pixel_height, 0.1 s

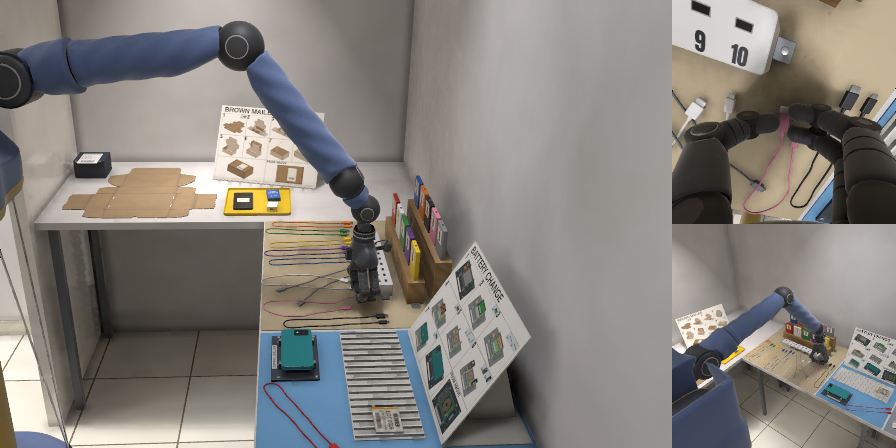R 94 989 1688, -1 100 0, 34 0 -94, 8, tips 0 -16 159, 15 13 160, -15 15 161. Base. Camera 1012, 1 42 91, 100 -3 0

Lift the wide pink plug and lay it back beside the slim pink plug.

R361296018500500499492t500507496i500497499m500493497 B500500500
